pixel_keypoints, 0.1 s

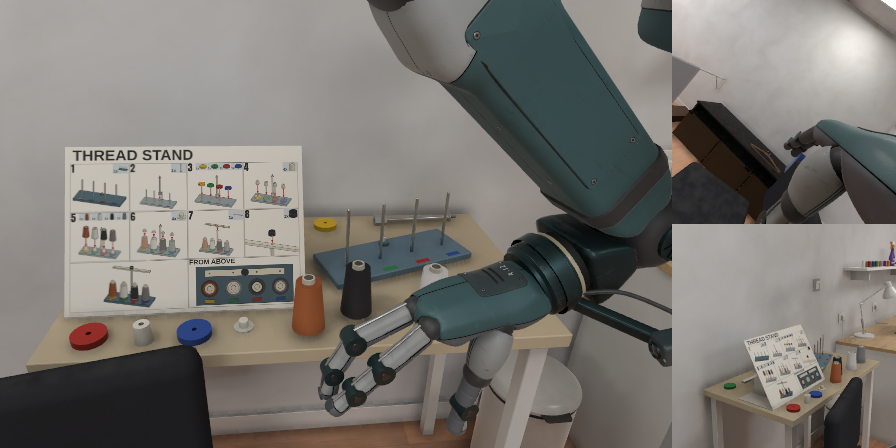R 51 141 364, -46 85 24, -84 -34 -42, 96, tips 15 -12 123, 21 106 124, 4 106 125. Base. Camera 1309, 3 -90 -44

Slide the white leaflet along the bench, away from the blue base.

R647579504619790503500751503 B523499436
